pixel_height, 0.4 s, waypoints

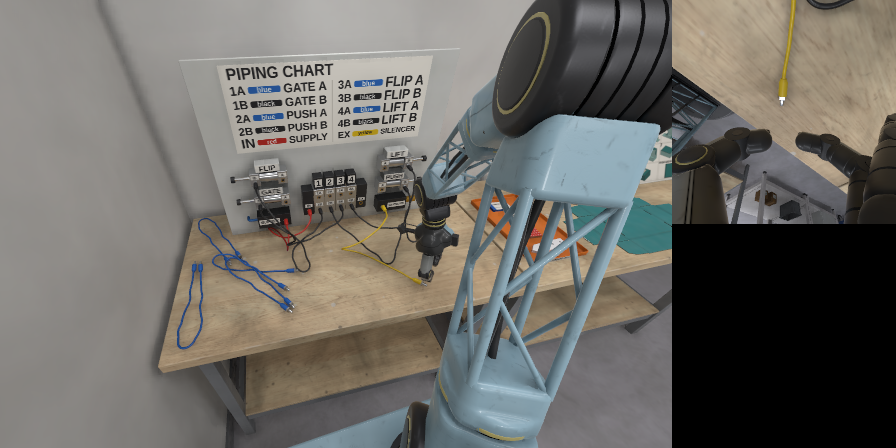R 293 663 576, 18 98 -5, 53 -5 84, 26, tips 0 -26 158, 30 122 159, 0 23 160, -30 125 157. Base. Head -16 40. Camera 749, 0 64 77, 100 0 0

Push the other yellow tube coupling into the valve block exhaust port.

R417272043497505485499t500499499i500503497m500500500r500500500 B500500500
